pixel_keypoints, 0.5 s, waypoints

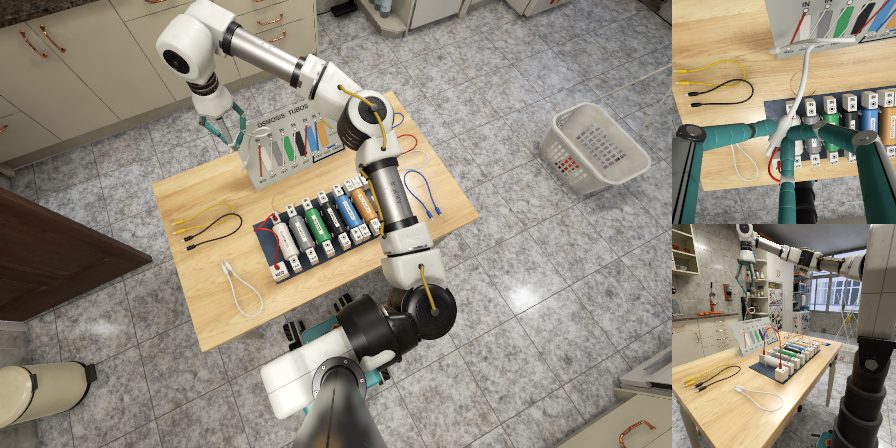R -276 -219 827, -1 35 94, 98 19 -6, 8, tips 0 -14 199, 4 7 197, -4 7 196. Base. Camera 1122, 0 -36 -93

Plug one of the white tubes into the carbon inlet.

R395338508406383505412382508t500516494i489489494m511490494 B500500500
